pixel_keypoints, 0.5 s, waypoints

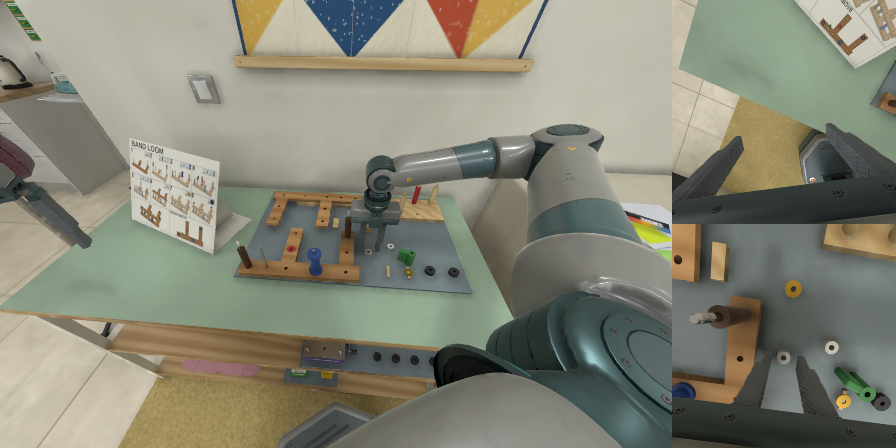R 106 71 707, 0 73 69, 100 5 -5, 38. L -568 56 426, 0 73 69, 88 -32 34, 128. Base. Head -28 43. Camera 586, 0 -73 -69

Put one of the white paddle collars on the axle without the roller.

R536500525522538523540541523 L138469500251522500150565500 B500500501
